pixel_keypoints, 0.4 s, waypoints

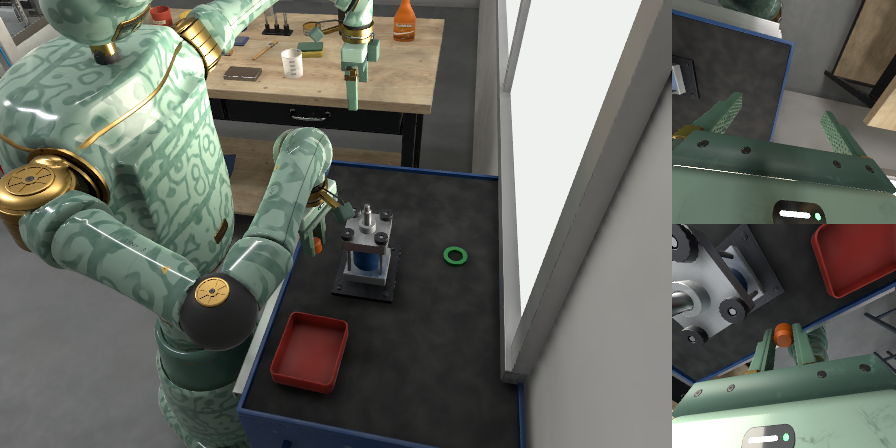R -40 37 912, 6 70 71, -50 63 -59, 25. L 49 -299 1102, 5 70 71, 22 -70 68, 110. Base. Camera 795, -5 -70 -71

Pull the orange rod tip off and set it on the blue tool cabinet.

R459518568472572556460588567 L520222500526278500515323500 B500500500
